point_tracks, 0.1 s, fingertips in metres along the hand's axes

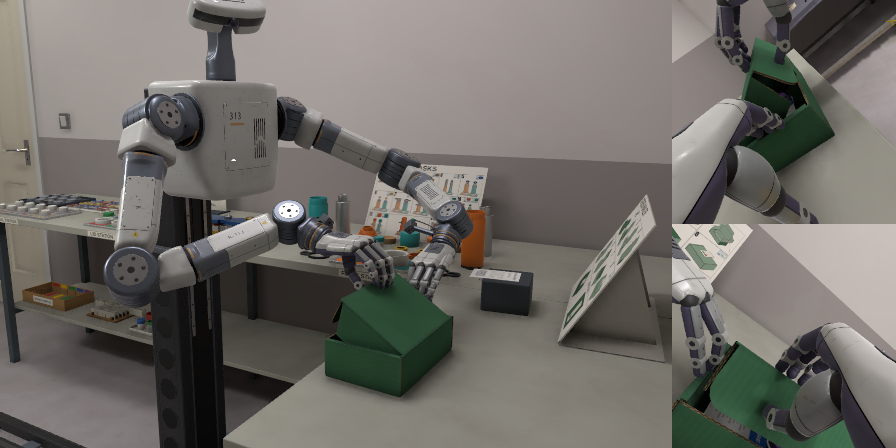R 81 119 1140, 47 88 -8, 75 -45 -49, 37, tips 14 19 124, 21 70 125, 4 72 125, -13 68 122, -28 70 109. L 178 169 1250, -15 99 -7, 51 14 85, 96, tips 15 12 123, 21 -101 126, 4 -106 125, -13 -107 121, -28 -104 102. Base. Camera 1280, 0 -98 -20
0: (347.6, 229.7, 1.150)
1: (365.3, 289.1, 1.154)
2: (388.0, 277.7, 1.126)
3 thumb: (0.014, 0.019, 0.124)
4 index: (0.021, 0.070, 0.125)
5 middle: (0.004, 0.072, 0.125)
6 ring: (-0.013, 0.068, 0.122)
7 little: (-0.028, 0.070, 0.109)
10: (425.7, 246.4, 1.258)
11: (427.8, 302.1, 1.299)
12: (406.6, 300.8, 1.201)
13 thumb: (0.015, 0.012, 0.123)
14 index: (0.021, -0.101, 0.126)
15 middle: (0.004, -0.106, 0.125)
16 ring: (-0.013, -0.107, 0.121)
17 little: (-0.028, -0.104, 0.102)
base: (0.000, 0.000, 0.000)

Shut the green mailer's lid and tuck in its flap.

0: (359.2, 232.2, 1.136)
1: (374.7, 291.9, 1.143)
2: (392.4, 285.6, 1.122)
3 thumb: (0.016, 0.026, 0.123)
4 index: (0.021, 0.068, 0.125)
5 middle: (0.004, 0.070, 0.125)
6 ring: (-0.013, 0.067, 0.122)
7 little: (-0.028, 0.069, 0.109)
10: (425.0, 252.6, 1.258)
11: (427.0, 306.9, 1.301)
12: (407.3, 308.5, 1.210)
13 thumb: (0.015, 0.013, 0.123)
14 index: (0.022, -0.092, 0.128)
15 middle: (0.004, -0.098, 0.127)
16 ring: (-0.013, -0.106, 0.121)
